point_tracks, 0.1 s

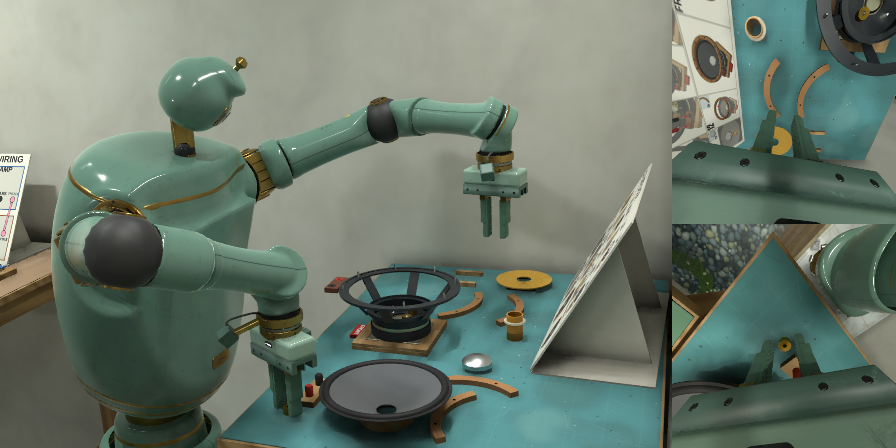R -75 276 1263, 7 96 26, -62 -17 77, 30. L 304 13 1563, 6 96 27, -84 -9 54, 22. Base. Camera 616, -7 -96 -27
0: (280.1, 330.3, 1.232)
1: (296.0, 408.3, 1.244)
2: (277.4, 397.4, 1.282)
10: (494.0, 167.9, 1.531)
11: (484.3, 228.6, 1.574)
12: (505.3, 230.8, 1.551)
base: (0.000, 0.000, 0.000)

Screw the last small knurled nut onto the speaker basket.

0: (280.0, 331.7, 1.232)
1: (296.0, 409.6, 1.245)
2: (277.5, 398.7, 1.283)
10: (494.0, 167.9, 1.531)
11: (484.3, 228.6, 1.574)
12: (505.3, 230.7, 1.552)
